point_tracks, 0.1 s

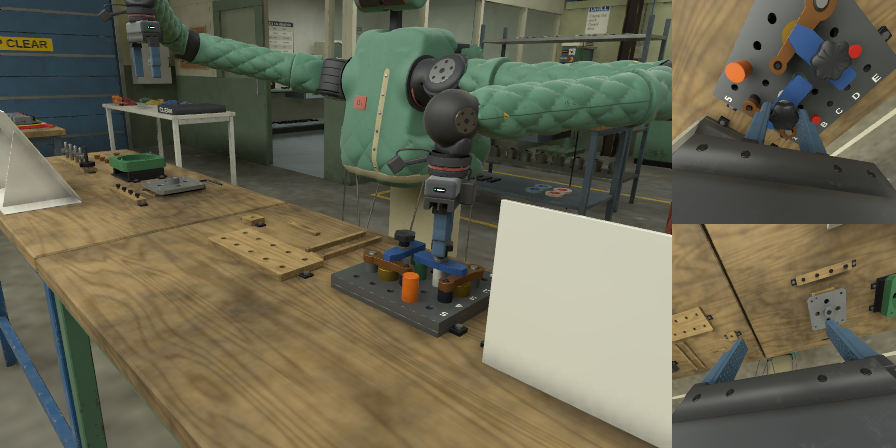R -488 -392 1260, -1 95 31, -64 -24 73, 110. L 177 35 816, -1 95 30, 40 -27 88, 36. Base. Camera 382, 1 -95 -31
0: (141.3, 21.6, 1.223)
1: (156.0, 72.1, 1.213)
2: (137.8, 71.2, 1.307)
10: (446.7, 173.3, 0.780)
11: (444.2, 238.8, 0.840)
12: (437.3, 249.1, 0.792)
base: (0.000, 0.000, 0.000)

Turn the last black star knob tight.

0: (141.5, 21.5, 1.223)
1: (156.2, 72.0, 1.213)
2: (138.0, 71.1, 1.307)
10: (447.0, 173.3, 0.779)
11: (450.7, 240.9, 0.829)
12: (432.1, 246.6, 0.803)
